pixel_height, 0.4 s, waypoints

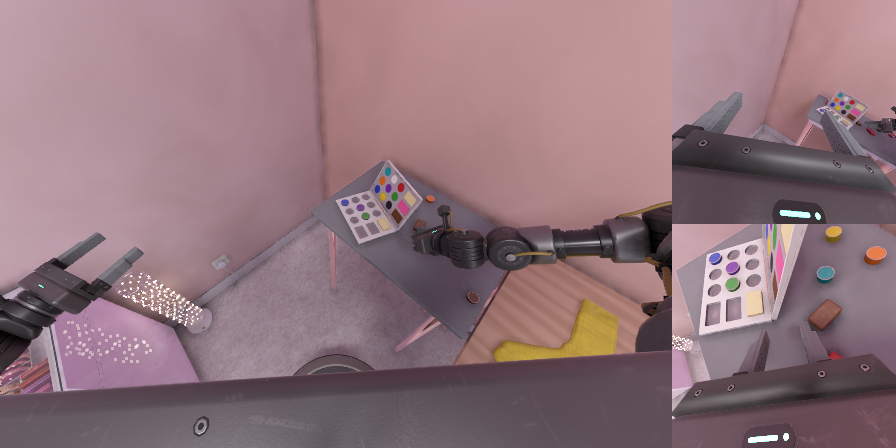R 250 596 421, -28 66 69, 93 0 37, 44. L -454 392 242, 36 7 93, 93 -9 -35, 110. Camera 648, 0 79 61, 100 0 0

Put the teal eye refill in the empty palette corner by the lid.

R426216052503480502500 L114246255500500500500
